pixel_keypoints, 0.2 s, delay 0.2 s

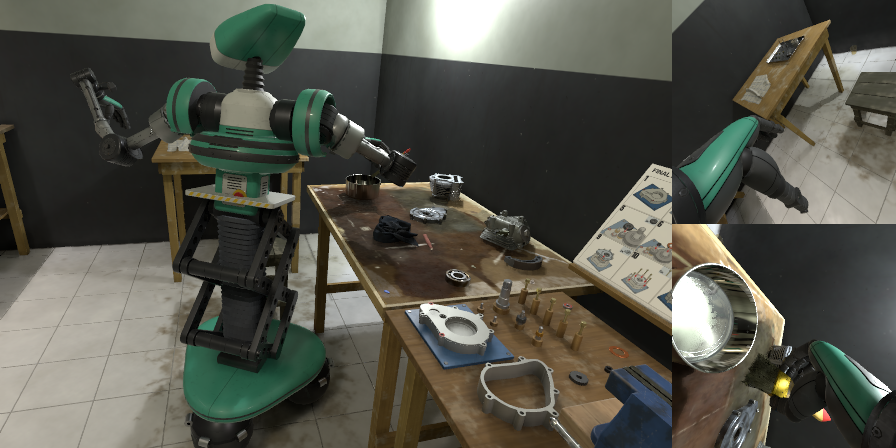R 186 -231 1669, 63 77 0, 42 -34 84, 37, tips 15 20 124, 20 72 125, 4 72 126, -13 66 121, -28 68 109. L -866 -377 1650, -6 92 39, -27 37 -89, 96, tips 15 12 123, 21 -106 124, 4 -106 125, -13 -107 122, -28 -104 102. Base. Camera 581, 6 -92 -39

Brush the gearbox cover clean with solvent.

R511389541528424548530420540t503538486i500477493m500485494r500498500l500500500 L277310500270360500292353500 B500500500
